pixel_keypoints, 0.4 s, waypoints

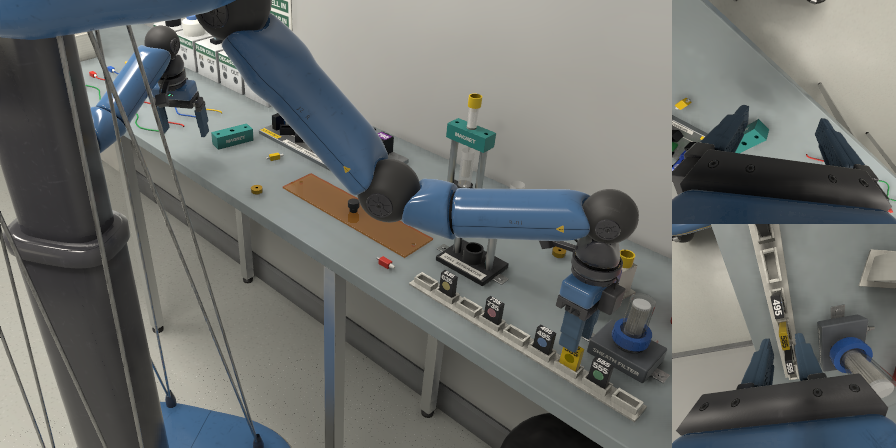R 376 174 1070, -1 83 56, 72 -39 58, 32. L -366 -231 1647, 7 74 67, -97 -12 23, 94. Base. Camera 824, 0 -83 -56

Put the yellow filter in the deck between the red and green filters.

R751597515 L337291500 B500500500
